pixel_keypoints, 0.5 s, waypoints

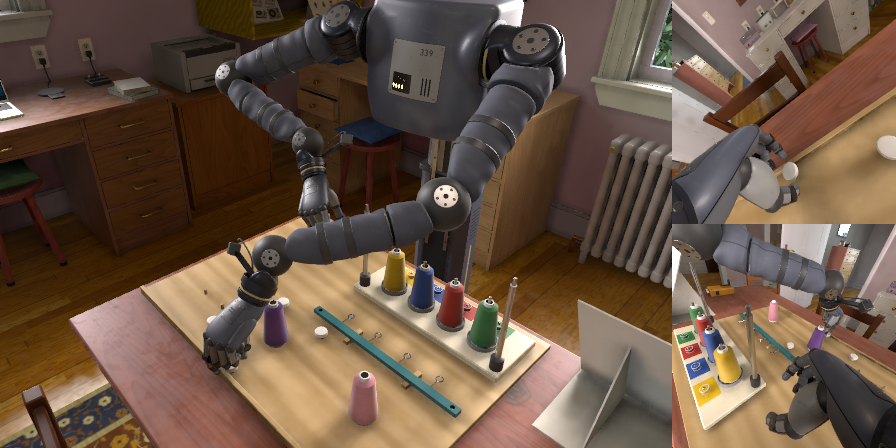R 7 18 1162, 47 82 32, -30 49 -82, 33, tips 16 14 125, 15 79 126, 7 44 74, -10 40 66, -21 39 60. L -196 253 948, 1 85 52, 74 -35 58, 24, tips 15 -20 124, 15 -74 125, 6 -43 74, -10 -40 66, -21 -39 60. Base. Camera 746, -1 -85 -52

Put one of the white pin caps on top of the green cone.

R477444500505501502499520498t500500500i501500500m500500500r500500499l500500500 L387633504402699501387713507t500490500i500502500m499500500r500500501l499500500 B500500500
